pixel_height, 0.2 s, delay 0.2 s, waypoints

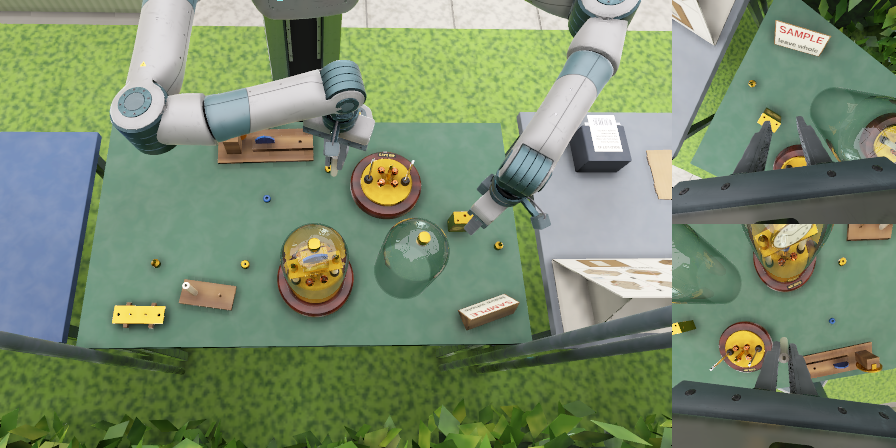R 26 941 481, -2 100 -2, -95 -1 31, 15. L 348 997 366, 0 100 0, -74 0 -67, 42. Base. Camera 1189, 3 94 34, 100 -3 0

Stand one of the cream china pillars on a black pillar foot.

R360146253503499499485 L477220192500500500500 B499499500
